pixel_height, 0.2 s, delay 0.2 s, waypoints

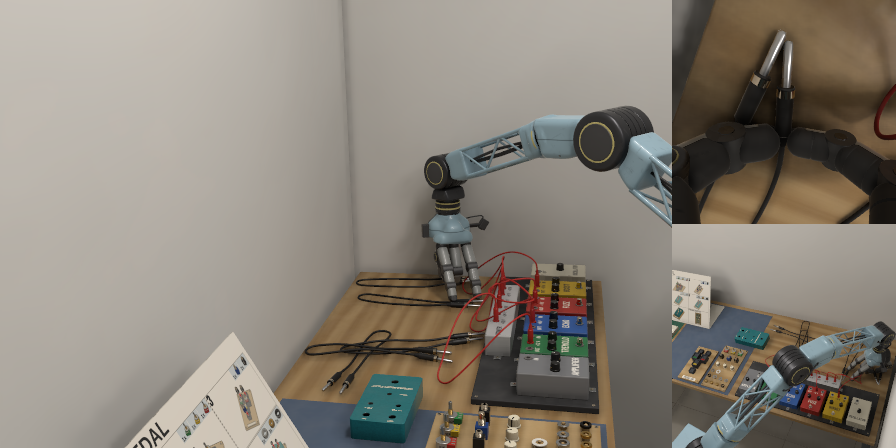R 240 713 1966, 0 100 -3, 19 -3 -98, 5, tips 0 -15 158, 30 114 166, 0 12 160, -30 116 164. Base. Camera 722, -1 27 96, 100 5 0

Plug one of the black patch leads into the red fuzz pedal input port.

R448280014500500500495t500507496i500487508m500490495r500491506 B499500500
